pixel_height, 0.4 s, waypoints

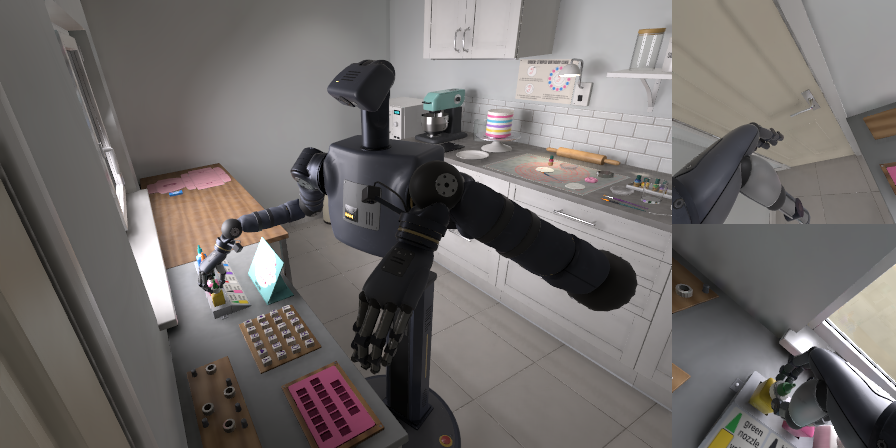R -487 761 1116, 0 100 0, -84 0 -54, 21, tips 15 30 124, 24 66 125, 7 65 124, -10 40 61, -21 40 56. L 44 386 425, 0 100 0, 67 0 74, 96, tips 15 12 123, 21 -106 124, 4 -106 125, -13 -107 122, -28 -104 102. Base. Camera 860, -3 44 90, 100 7 0

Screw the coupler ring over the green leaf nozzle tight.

R215286099501599500485t503525491i498486496m499486494r500501497l500500497 L383331474 B500500500
